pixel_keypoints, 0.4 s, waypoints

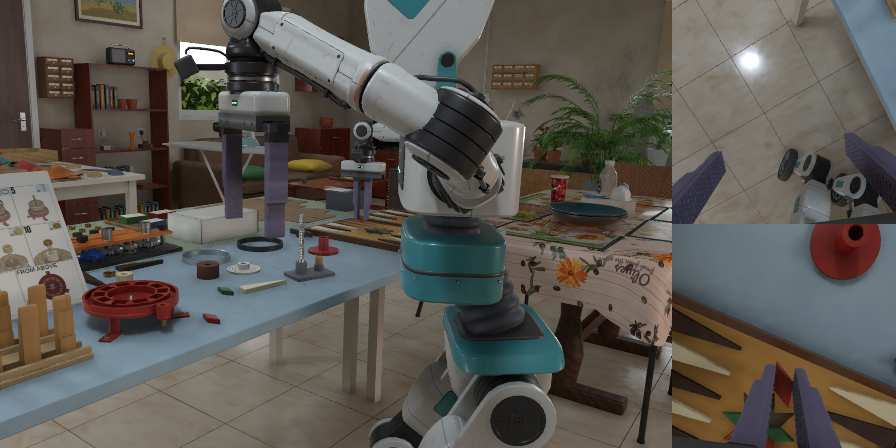R 79 -27 1862, -3 98 19, -92 -10 37, 19. L -112 -8 810, -2 98 20, -51 -18 84, 128. Base. Camera 427, 3 -98 -20

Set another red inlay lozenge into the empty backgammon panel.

R542440526545496528536496525 B500500500
